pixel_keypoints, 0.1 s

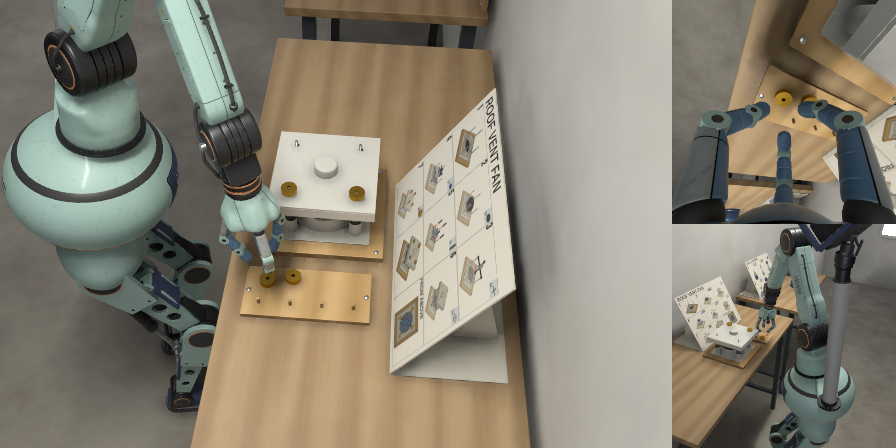R -127 53 1244, 11 72 68, 98 1 -18, 38, tips 0 -27 147, 23 13 147, -24 14 147. Base. Camera 1071, 1 -64 -77

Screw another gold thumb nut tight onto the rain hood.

R421487504414555507444559511i500500500m500500500 B500500500
